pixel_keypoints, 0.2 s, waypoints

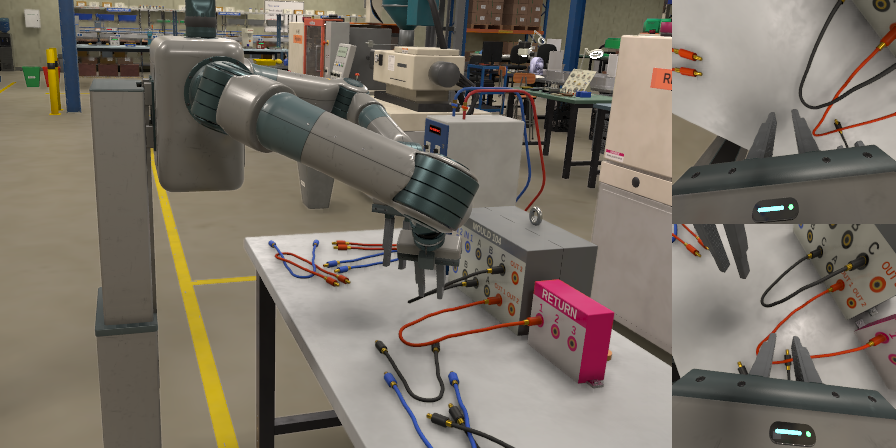R 212 148 1527, 12 70 70, 96 11 -27, 29. L 143 94 1674, -9 98 16, 89 15 -44, 29. Base. Camera 1544, 3 -96 -28

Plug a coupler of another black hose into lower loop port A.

R577580474558632472580632482 L549484481555561472535557467 B500500500
